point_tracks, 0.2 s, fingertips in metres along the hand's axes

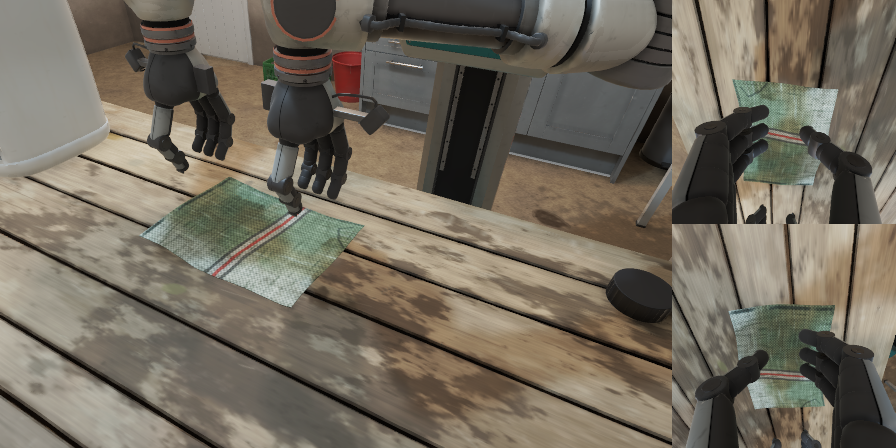R -204 -103 602, -2 78 62, 49 -53 68, 35, tips 0 -27 145, 23 26 146, 0 26 146, -23 26 146. L -37 -41 528, -2 78 63, -50 53 -68, 35, tips 0 27 145, 23 -26 147, 0 -26 147, -23 -26 147. Base. Camera 402, 2 -78 -62
0: (175.8, 68.0, 0.527)
1: (179.8, 160.3, 0.583)
2: (207.5, 144.4, 0.621)
3 thumb: (0.000, -0.027, 0.145)
4 index: (0.023, 0.026, 0.146)
5 middle: (0.000, 0.026, 0.146)
6 ring: (-0.023, 0.026, 0.146)
10: (303.2, 99.6, 0.453)
11: (293.5, 201.8, 0.509)
12: (317.5, 180.9, 0.546)
13 thumb: (0.000, 0.027, 0.145)
14 index: (0.023, -0.026, 0.147)
15 middle: (0.000, -0.026, 0.147)
16 ring: (-0.023, -0.026, 0.147)
base: (0.000, 0.000, 0.000)

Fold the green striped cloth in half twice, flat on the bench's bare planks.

0: (175.4, 68.1, 0.528)
1: (179.4, 160.4, 0.583)
2: (207.3, 144.4, 0.621)
3 thumb: (0.000, -0.028, 0.145)
10: (303.0, 99.7, 0.453)
11: (293.3, 201.9, 0.509)
12: (317.5, 180.7, 0.547)
13 thumb: (0.000, 0.028, 0.145)
